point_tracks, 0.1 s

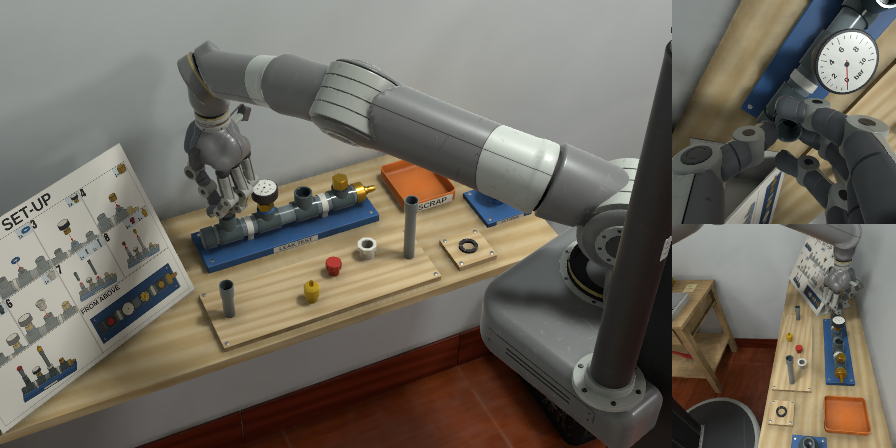R -208 -45 1922, 0 73 68, 84 37 -40, 19, tips 0 -18 175, 30 2 171, 0 24 178, -30 2 172. Base. Camera 1395, -1 -73 -68
0: (214.8, 146.8, 1.841)
1: (211.7, 194.6, 1.930)
2: (228.7, 202.3, 1.915)
3: (0.000, -0.018, 0.175)
4: (0.030, 0.002, 0.171)
5: (0.000, 0.024, 0.178)
6: (-0.030, 0.002, 0.172)
base: (0.000, 0.000, 0.000)

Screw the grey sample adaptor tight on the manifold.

0: (218.1, 145.7, 1.841)
1: (219.7, 194.1, 1.930)
2: (228.3, 199.9, 1.918)
3: (0.000, 0.010, 0.161)
4: (0.030, 0.001, 0.171)
5: (0.000, -0.003, 0.168)
